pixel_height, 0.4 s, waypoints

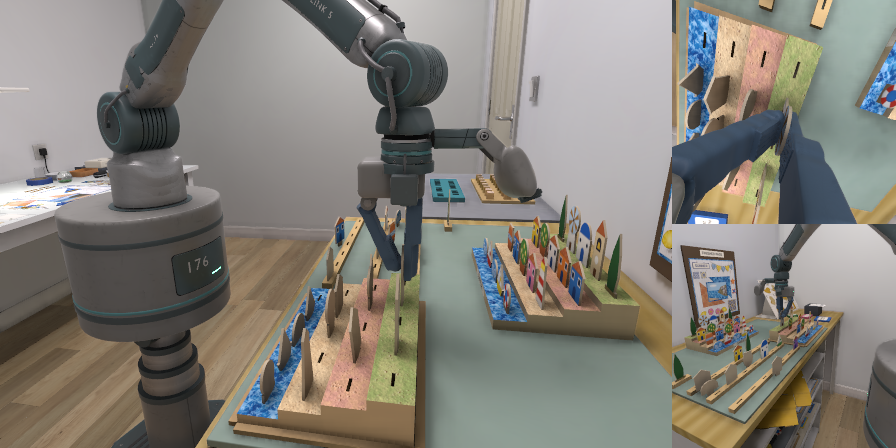R 86 226 527, 0 100 0, 98 0 -20, 2. Base. Camera 335, -1 29 96, 100 3 0

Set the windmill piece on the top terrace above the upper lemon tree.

R403267110500500500514 B500500500
